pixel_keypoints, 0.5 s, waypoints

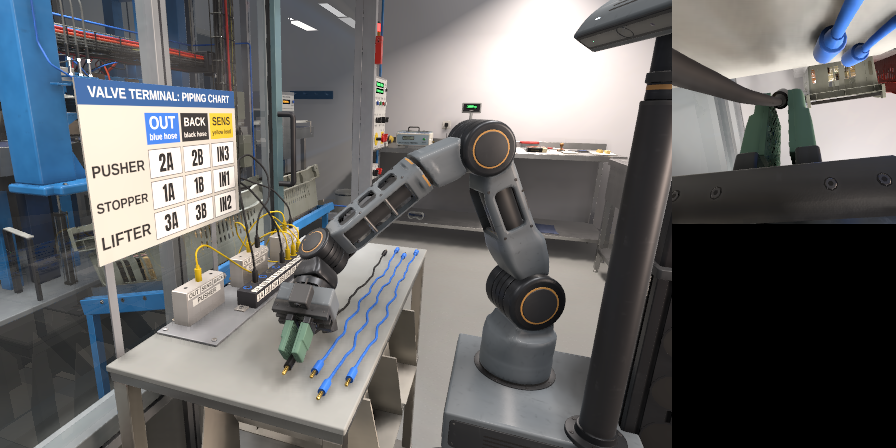R -68 197 658, -24 77 -60, 96 9 -28, 11. Base. Camera 408, 1 -97 -26

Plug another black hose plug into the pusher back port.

R444465505439567562451566578 B500500500
